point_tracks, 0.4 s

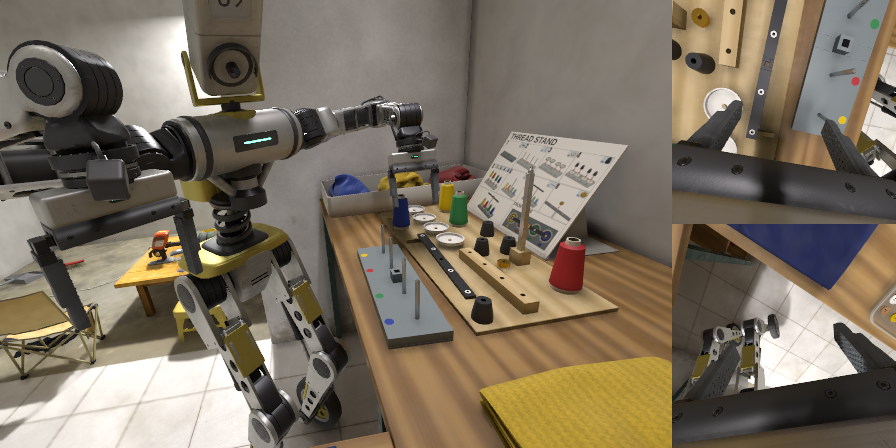R -216 70 353, 9 93 36, -61 33 -72, 110. L 202 -60 800, 12 99 9, -99 12 -6, 93. Base. Camera 1208, -9 -93 -35
0: (104.7, 180.8, 0.310)
1: (196.2, 261.0, 0.399)
2: (72.2, 317.3, 0.306)
10: (410.1, 151.7, 0.788)
11: (392.8, 201.9, 0.796)
12: (436.1, 196.7, 0.803)
base: (0.000, 0.000, 0.000)

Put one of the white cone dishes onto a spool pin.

0: (104.8, 180.7, 0.310)
1: (196.1, 261.0, 0.399)
2: (72.1, 317.1, 0.306)
10: (410.1, 146.7, 0.880)
11: (394.6, 191.9, 0.887)
12: (433.3, 187.3, 0.896)
